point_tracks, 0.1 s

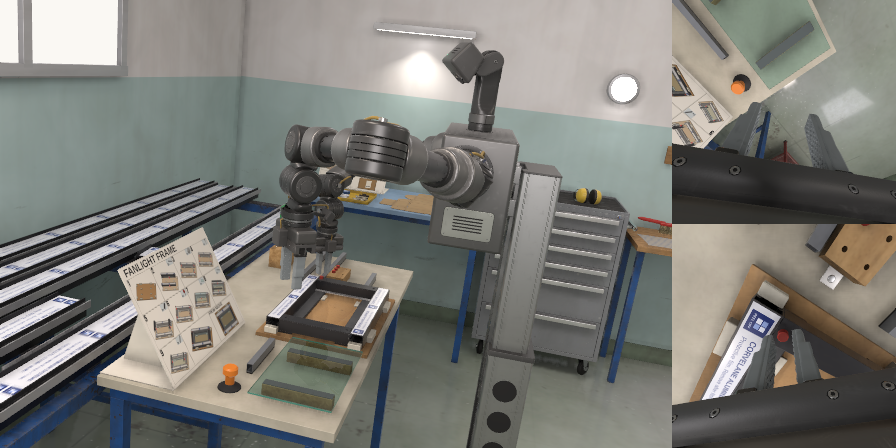R -45 153 2142, -11 96 25, 86 -4 51, 20. L -96 116 1369, -11 96 25, 46 27 -85, 50. Base. Camera 1593, 11 -96 -25
0: (325.4, 234.5, 2.112)
1: (316.4, 269.4, 2.132)
2: (326.8, 268.6, 2.152)
10: (295.3, 223.4, 1.339)
11: (296.6, 283.4, 1.340)
12: (283.5, 272.2, 1.399)
base: (0.000, 0.000, 0.000)

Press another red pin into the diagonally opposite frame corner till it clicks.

0: (328.5, 229.0, 2.133)
1: (318.7, 263.5, 2.153)
2: (330.6, 262.9, 2.174)
10: (295.5, 223.4, 1.340)
11: (296.8, 283.4, 1.340)
12: (283.7, 272.1, 1.399)
